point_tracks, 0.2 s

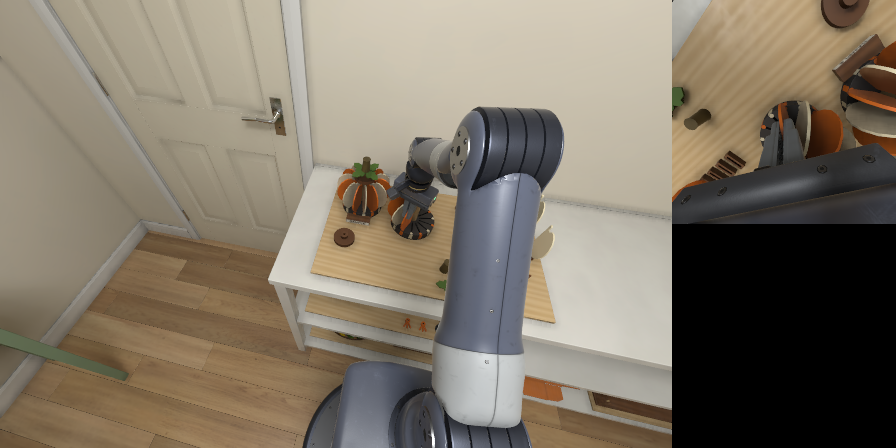R 211 -31 840, 0 60 80, -76 -51 39, 3. Base. Camera 1588, 0 -61 -79
0: (415.7, 183.7, 0.744)
1: (410.1, 214.6, 0.836)
2: (403.2, 210.6, 0.845)
base: (0.000, 0.000, 0.000)

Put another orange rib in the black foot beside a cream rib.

0: (415.4, 184.5, 0.747)
1: (409.5, 215.0, 0.839)
2: (403.5, 211.5, 0.847)
